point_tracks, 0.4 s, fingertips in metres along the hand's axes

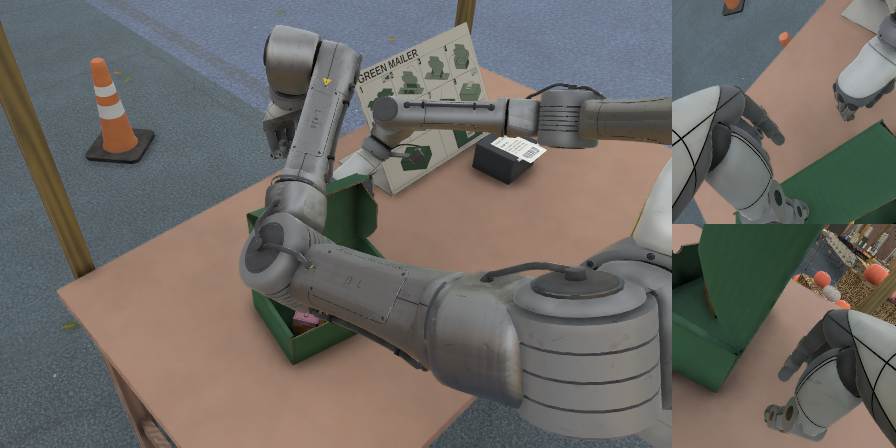R 27 -10 1299, -7 84 54, -85 23 -48, 17, tips 15 28 134, 17 74 135, 7 47 80, -11 44 71. L -60 -98 1082, 21 91 35, 47 22 -86, 44, tips 12 -10 134, 16 -92 136, 6 -47 80, -11 -43 71. Base. Camera 938, 0 -74 -67
0: (352.5, 168.7, 1.234)
1: (354.7, 216.3, 1.308)
2: (340.3, 220.3, 1.290)
3 thumb: (0.015, 0.028, 0.134)
4 index: (0.017, 0.074, 0.135)
5 middle: (0.007, 0.047, 0.080)
6 ring: (-0.011, 0.044, 0.071)
10: (285.4, 102.4, 1.040)
11: (309.0, 171.0, 1.055)
12: (294.1, 165.9, 1.110)
13 thumb: (0.012, -0.010, 0.134)
14 index: (0.016, -0.092, 0.136)
15 middle: (0.006, -0.047, 0.080)
16 ring: (-0.011, -0.043, 0.071)
base: (0.000, 0.000, 0.000)

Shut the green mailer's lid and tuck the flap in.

0: (352.5, 168.7, 1.234)
1: (354.6, 216.3, 1.308)
2: (340.4, 220.2, 1.290)
5 middle: (0.007, 0.047, 0.081)
10: (285.7, 113.0, 1.054)
11: (310.6, 180.1, 1.063)
12: (295.9, 176.4, 1.118)
14 index: (0.016, -0.093, 0.136)
